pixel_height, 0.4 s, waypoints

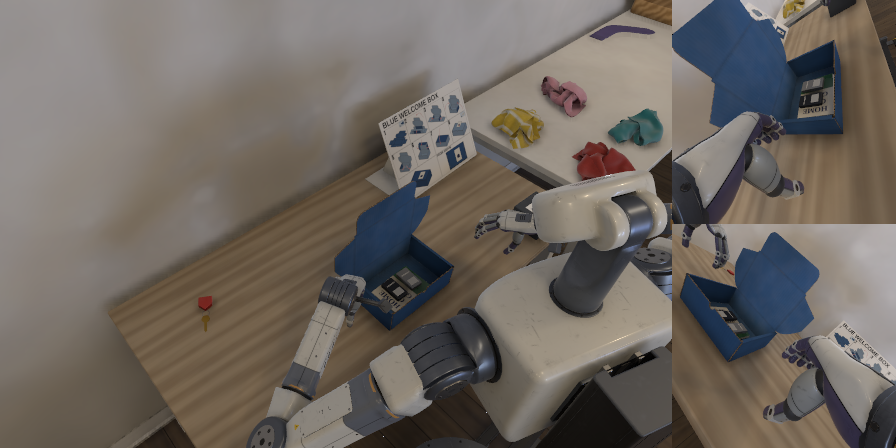R 456 1036 933, -32 94 14, -86 -35 36, 80, tips 15 0 124, 22 94 126, 4 94 126, -13 95 121, -27 92 108. L 55 1051 719, 1 100 3, -26 3 -97, 77, tips 14 -1 124, 21 -93 125, 4 -92 125, -12 -93 122, -27 -92 108. Base. Camera 1169, 0 72 70, 100 -1 0

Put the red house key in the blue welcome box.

R492241133500500500499t501500500i501500500m500499500r500500500l499503499 L318320118499450501499t500500500i500500500m500499499r499500499l499497499 B500499500
